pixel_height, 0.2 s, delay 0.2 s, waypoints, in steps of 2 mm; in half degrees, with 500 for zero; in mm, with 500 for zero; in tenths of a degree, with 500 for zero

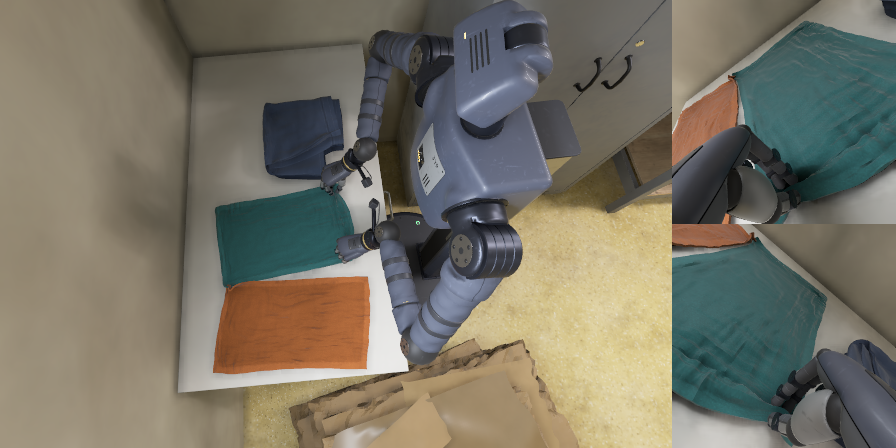R -33 1207 547, -1 100 -8, -97 -3 -23, 5, tips 16 34 125, 21 54 126, 4 55 126, -13 49 122, -27 57 109. L 12 1208 341, -3 100 7, 99 2 16, 6, tips 15 -33 125, 21 -51 126, 4 -56 126, -13 -51 122, -28 -54 109. Base. Camera 2025, -2 94 33, 100 2 0

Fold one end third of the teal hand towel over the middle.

R333190407500500500495t499503499i500492498m500494500r500498500l500496500 L346247407499500501494t500496499i500504499m500506500r500504500l500505500 B500500500
